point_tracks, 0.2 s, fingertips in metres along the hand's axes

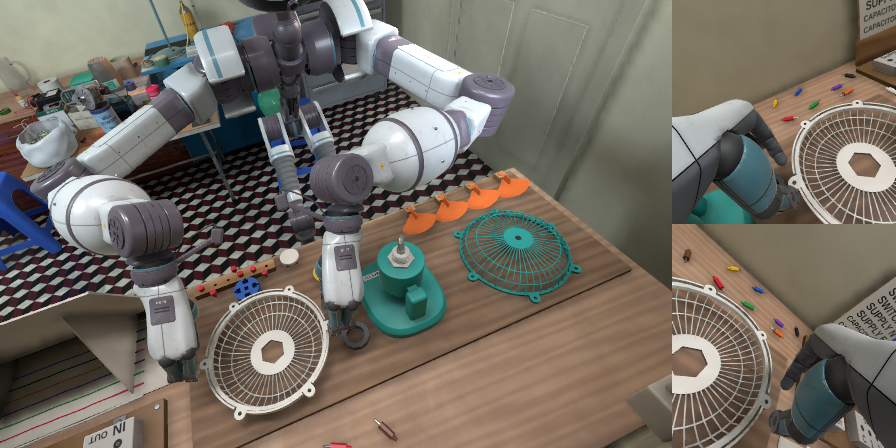R -257 240 597, -7 71 70, 26 69 -68, 18, tips 21 31 153, 23 85 155, 9 54 93. L -9 167 619, -13 72 69, -26 -69 67, 18, tips 21 -31 153, 23 -85 154, 8 -54 93. Base. Camera 1454, -13 -67 -73
0: (173.4, 323.4, 0.513)
1: (191.9, 347.1, 0.610)
2: (191.3, 367.3, 0.584)
3 thumb: (0.021, 0.031, 0.153)
4 index: (0.023, 0.085, 0.155)
5 middle: (0.009, 0.054, 0.093)
10: (338.6, 273.5, 0.537)
11: (327.5, 304.4, 0.632)
12: (332.5, 322.3, 0.606)
13 thumb: (0.021, -0.031, 0.153)
14 index: (0.023, -0.085, 0.154)
15 middle: (0.008, -0.054, 0.093)
base: (0.000, 0.000, 0.000)

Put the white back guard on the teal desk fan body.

0: (176.8, 326.6, 0.521)
1: (194.5, 349.4, 0.618)
2: (194.0, 369.5, 0.592)
4 index: (0.022, 0.085, 0.155)
5 middle: (0.009, 0.054, 0.094)
10: (338.9, 277.2, 0.545)
11: (328.3, 307.2, 0.640)
12: (333.6, 325.0, 0.614)
14 index: (0.023, -0.085, 0.155)
15 middle: (0.009, -0.054, 0.092)
